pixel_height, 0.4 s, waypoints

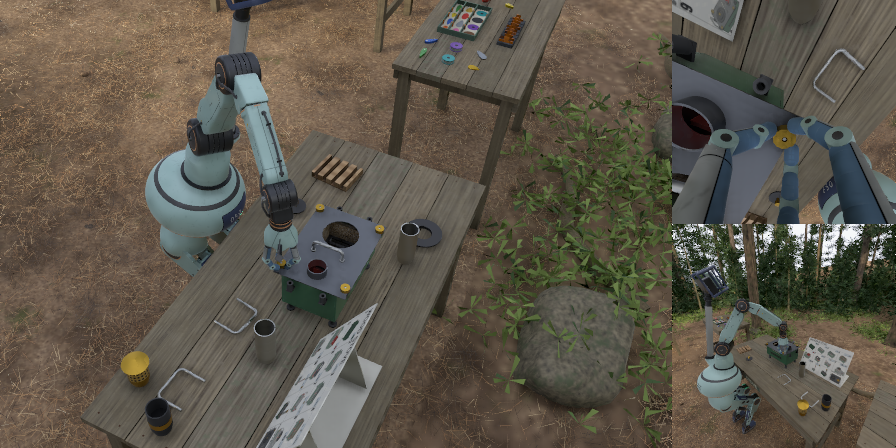R -88 1384 1198, 0 100 -2, -87 1 49, 22, tips 0 -18 147, 18 3 146, -11 17 146. Base. Camera 1575, 3 71 70, 100 -5 0

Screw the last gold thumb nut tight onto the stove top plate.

R281261192500500500514t500492500i507509500m489497500 B499500500
